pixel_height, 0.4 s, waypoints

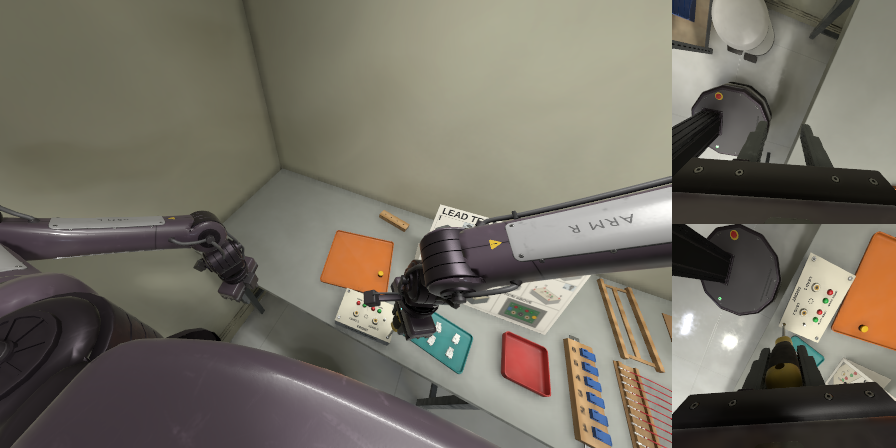R 149 544 157, -1 100 0, -12 0 99, 33. L -260 652 271, 0 100 0, 23 0 97, 42. Base. Head 20 50. Camera 755, 0 77 64, 100 0 0

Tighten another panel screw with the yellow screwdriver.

R398320204500491500468 L249291103 B500500500
